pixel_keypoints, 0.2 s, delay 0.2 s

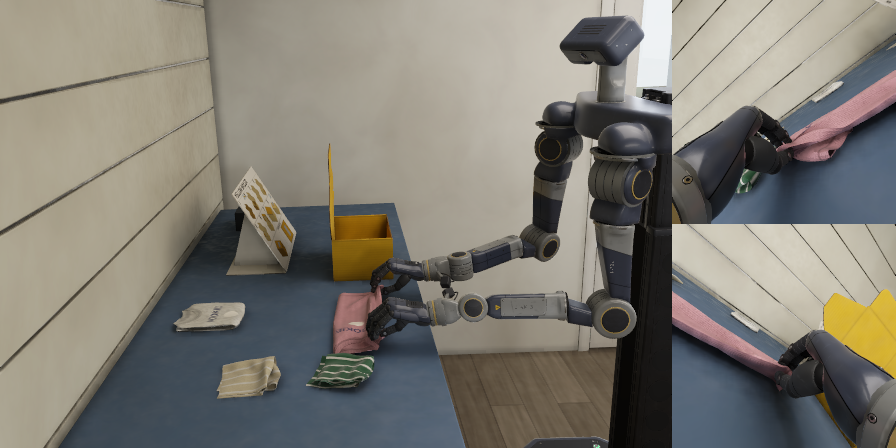R 116 184 1801, -68 68 27, -73 -67 -14, 0, tips 16 42 123, 21 57 125, 4 55 125, -13 52 122, -28 54 109. L 94 258 1545, -65 70 27, 75 65 13, 2, tips 16 -40 123, 21 -57 126, 4 -56 125, -13 -50 122, -28 -52 109. Base. Camera 728, -4 -96 -29

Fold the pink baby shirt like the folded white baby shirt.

R579559501549603500544596500t500507497i500493498m500499500r500500500 L580613501547665500542659501t500490496i500508497m500504499r500500500l500500500 B500500500
